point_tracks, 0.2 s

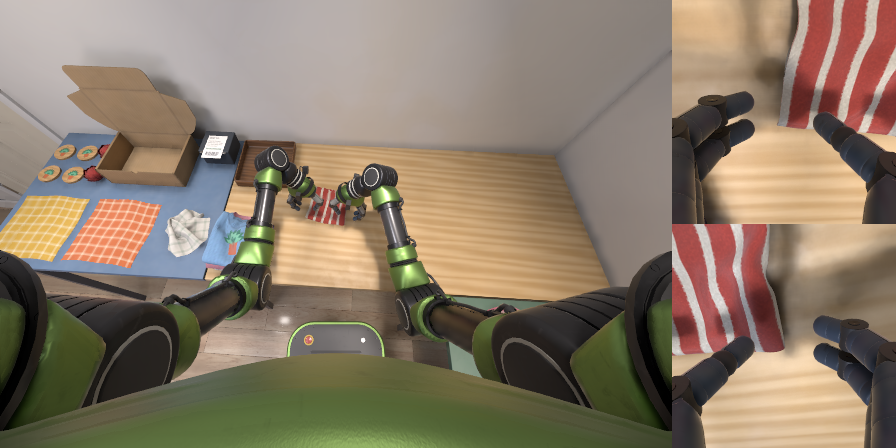R 39 -37 889, -5 45 89, 98 20 -5, 44, tips 0 -31 145, 12 30 147, -12 30 147. L -104 -63 904, 3 45 89, 98 16 -12, 44, tips 0 31 145, 12 -30 147, -12 -30 147. Base. Head 0 63. Camera 829, 0 -45 -89
0: (349.5, 193.5, 0.782)
1: (337.2, 210.6, 0.890)
2: (355.1, 214.2, 0.887)
3: (0.000, -0.031, 0.145)
4: (0.012, 0.030, 0.147)
5: (-0.012, 0.030, 0.147)
10: (300.6, 185.9, 0.796)
11: (314.5, 206.8, 0.900)
12: (297.2, 204.1, 0.907)
13: (0.000, 0.031, 0.145)
14: (0.012, -0.030, 0.147)
15: (-0.012, -0.030, 0.147)
base: (0.000, 0.000, 0.000)
head: (0.001, 1.099)

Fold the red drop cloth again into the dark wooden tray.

0: (347.6, 198.6, 0.796)
1: (336.1, 214.9, 0.905)
2: (353.6, 218.4, 0.902)
3: (0.000, -0.032, 0.146)
5: (-0.012, 0.030, 0.146)
10: (301.6, 191.6, 0.809)
11: (315.0, 211.6, 0.912)
12: (297.9, 208.9, 0.920)
13: (0.000, 0.032, 0.145)
